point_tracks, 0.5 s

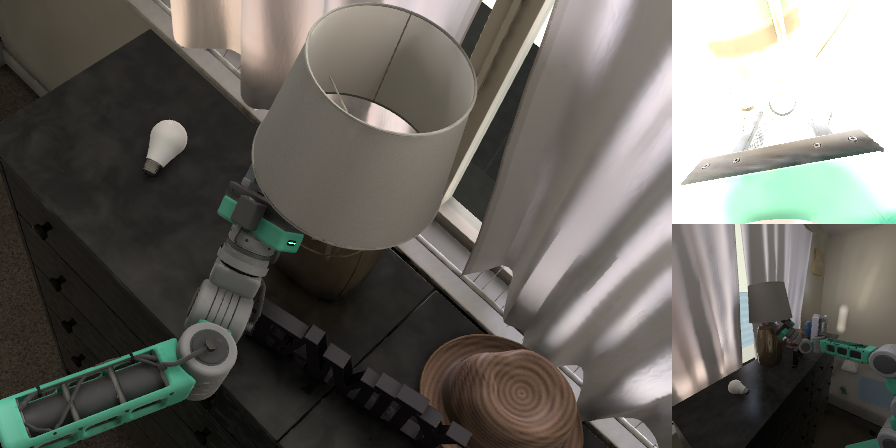R -44 -116 1147, 42 -89 -14, -75 -43 50, 57. Camera 1271, 16 -48 -87
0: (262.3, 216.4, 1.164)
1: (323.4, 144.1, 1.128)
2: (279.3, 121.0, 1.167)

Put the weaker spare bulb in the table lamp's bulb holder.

0: (275.7, 191.9, 1.165)
1: (330.5, 119.9, 1.110)
2: (294.6, 96.5, 1.152)
